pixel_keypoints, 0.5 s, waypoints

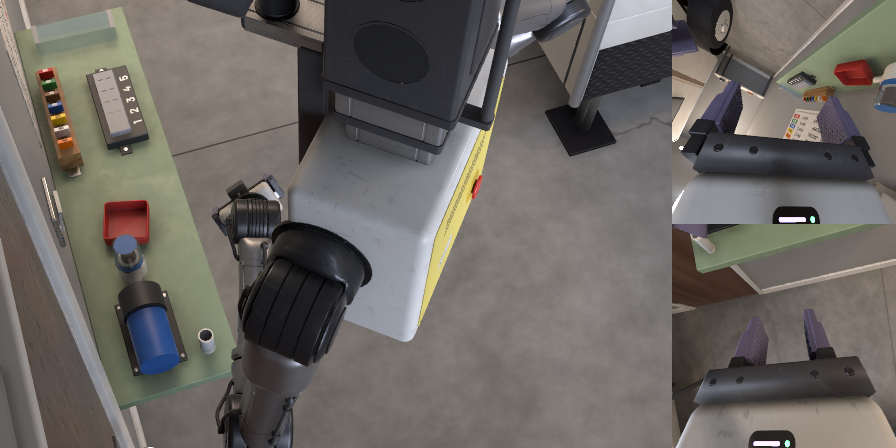R -32 -108 1964, -69 55 48, -30 -81 50, 46. L -155 -41 1880, -16 -22 96, -83 56 -1, 94. Base. Camera 1803, 2 -52 -85

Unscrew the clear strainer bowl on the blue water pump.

R528352500487431500476388500 L416485500383491500437436500 B597392684
